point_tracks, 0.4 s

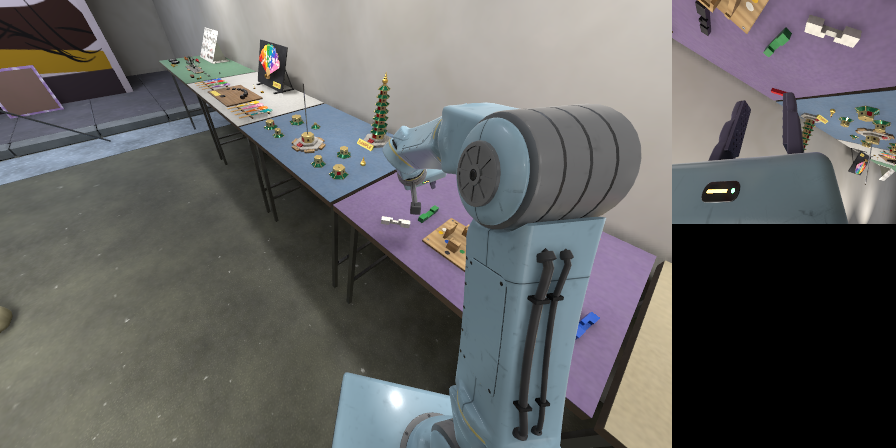R 227 -95 687, 39 33 86, -90 31 29, 40. Camera 617, 0 -71 -71
0: (409.7, 167.2, 0.584)
1: (425.8, 185.6, 0.678)
2: (404.6, 193.1, 0.696)

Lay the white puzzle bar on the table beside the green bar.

0: (373.6, 172.3, 0.665)
1: (399.7, 186.3, 0.743)
2: (388.1, 202.2, 0.745)
